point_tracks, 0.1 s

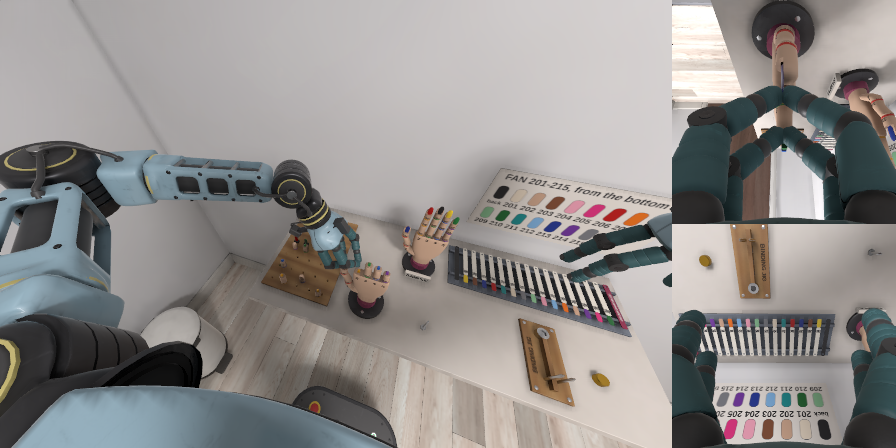R 430 80 331, 0 66 75, -94 -24 22, 112, tips 19 -66 131, 19 66 131, -19 66 131, -19 -66 131. L 31 82 506, 48 68 55, 32 -72 62, 0, tips 19 5 131, 19 -8 130, -19 -6 130, -19 5 131. Base. Camera 617, 0 -66 -75
0: (734.5, 222.8, 0.241)
1: (683.7, 290.7, 0.316)
2: (573.9, 264.2, 0.345)
3: (0.019, -0.066, 0.131)
4: (0.019, 0.066, 0.131)
5: (-0.019, 0.066, 0.131)
6: (-0.019, -0.066, 0.131)
10: (321.2, 222.8, 0.440)
11: (349.8, 255.7, 0.512)
12: (347.2, 262.9, 0.499)
13: (0.019, 0.005, 0.131)
14: (0.019, -0.008, 0.130)
15: (-0.019, -0.006, 0.130)
16: (-0.019, 0.005, 0.131)
base: (0.000, 0.000, 0.000)

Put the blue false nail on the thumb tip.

0: (735.0, 223.0, 0.241)
1: (683.9, 290.8, 0.316)
2: (574.0, 264.3, 0.345)
10: (321.0, 223.1, 0.439)
11: (349.8, 255.8, 0.511)
12: (347.3, 263.1, 0.499)
13: (0.019, -0.005, 0.126)
14: (0.019, 0.008, 0.122)
15: (-0.019, 0.009, 0.123)
16: (-0.019, -0.010, 0.123)
